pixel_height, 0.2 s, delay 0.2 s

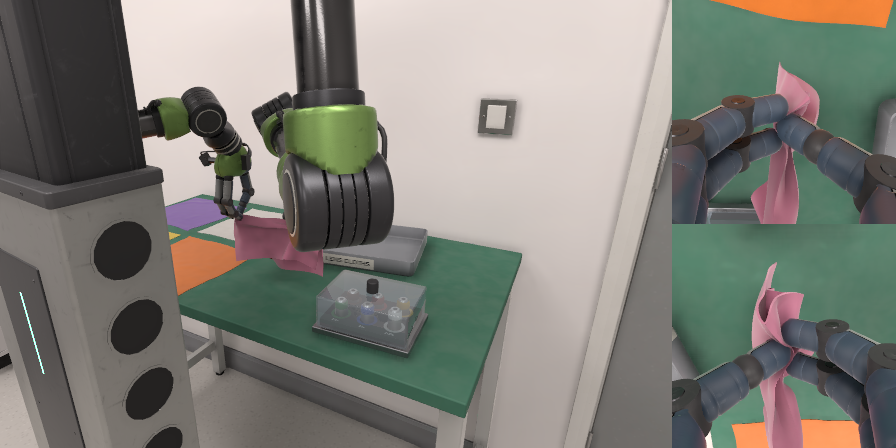R -62 314 822, 0 100 0, -49 0 -87, 0, tips 0 -5 141, 12 7 143, -12 7 144. L -218 309 909, 0 100 0, 48 0 88, 0, tips 0 5 142, 12 -6 144, -12 -8 144. Base. Camera 469, 0 35 94, 100 0 0

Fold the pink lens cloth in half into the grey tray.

R305221170500500500500t500514492i500489495m500485493 L236207170t500488493i500511495m500510495
